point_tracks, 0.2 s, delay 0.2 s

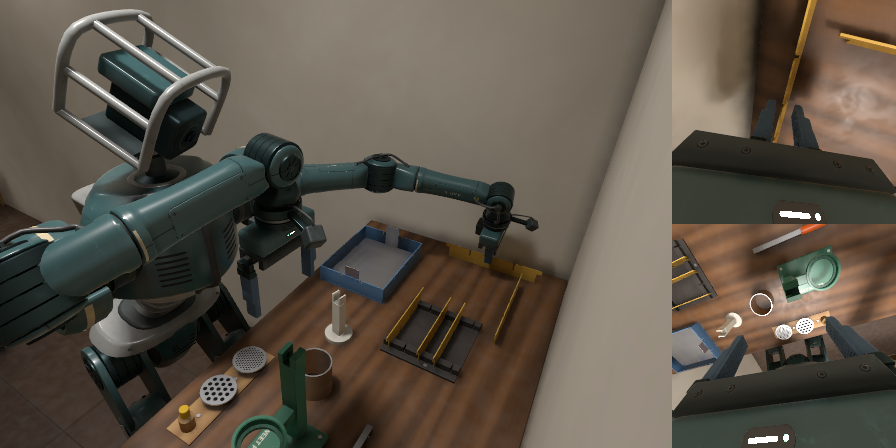R -82 97 684, -1 86 51, -60 41 -69, 110. L 422 85 1219, 13 71 69, -51 64 -57, 24. Base. Camera 741, 1 -86 -51
0: (276.7, 218.5, 0.622)
1: (308.8, 266.0, 0.728)
2: (250.5, 308.9, 0.639)
10: (494.7, 222.8, 1.136)
11: (486.8, 259.5, 1.206)
12: (491.9, 248.6, 1.231)
base: (0.000, 0.000, 0.000)

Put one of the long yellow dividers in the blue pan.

0: (276.9, 218.4, 0.622)
1: (308.9, 266.0, 0.729)
2: (250.6, 308.8, 0.639)
10: (493.8, 228.0, 1.144)
11: (486.0, 264.2, 1.215)
12: (491.0, 253.2, 1.240)
